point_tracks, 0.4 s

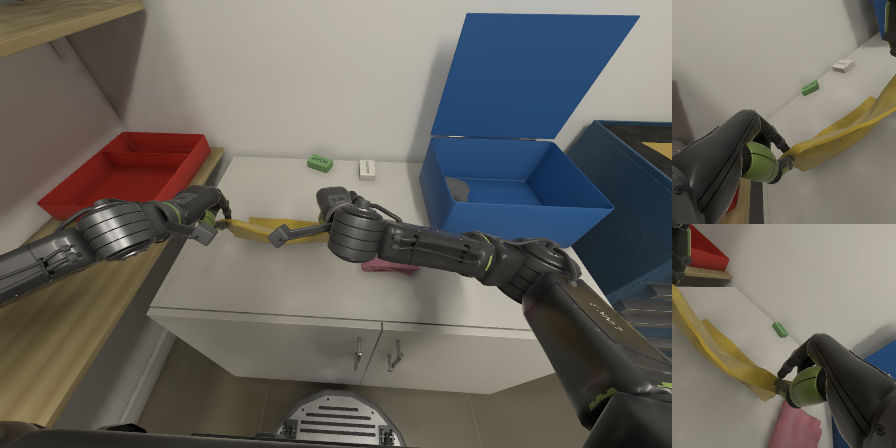R -20 -3 550, -8 40 91, -16 -91 39, 0, tips 16 40 123, 16 57 124, 6 45 63, -10 43 56, -22 42 51. L -242 -6 553, 8 40 91, -15 91 -38, 0, tips 16 -40 123, 16 -57 125, 6 -45 63, -10 -43 56, -22 -42 51. Base. Head 3 49. Camera 582, 0 -66 -75
0: (328.9, 193.6, 0.441)
1: (326.6, 225.8, 0.547)
2: (325.2, 217.5, 0.554)
3: (0.016, 0.040, 0.123)
4: (0.016, 0.057, 0.124)
5: (0.006, 0.045, 0.063)
6: (-0.010, 0.043, 0.056)
7: (-0.022, 0.042, 0.051)
10: (191.5, 192.2, 0.444)
11: (222.8, 224.2, 0.549)
12: (225.7, 216.0, 0.557)
13: (0.016, -0.040, 0.123)
14: (0.016, -0.057, 0.125)
15: (0.006, -0.045, 0.063)
16: (-0.010, -0.043, 0.056)
17: (-0.022, -0.042, 0.051)
base: (0.000, 0.000, 0.000)
head: (0.049, 0.850)

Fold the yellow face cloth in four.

0: (328.2, 200.5, 0.446)
1: (325.8, 231.0, 0.551)
2: (324.6, 222.6, 0.559)
3: (0.016, 0.048, 0.120)
4: (0.017, 0.048, 0.121)
5: (0.006, 0.044, 0.063)
6: (-0.010, 0.042, 0.056)
7: (-0.021, 0.041, 0.051)
10: (192.8, 196.9, 0.451)
11: (223.6, 227.9, 0.557)
12: (226.5, 219.7, 0.564)
13: (0.016, -0.048, 0.120)
14: (0.018, -0.048, 0.121)
15: (0.006, -0.044, 0.063)
17: (-0.021, -0.042, 0.051)
head: (0.048, 0.850)
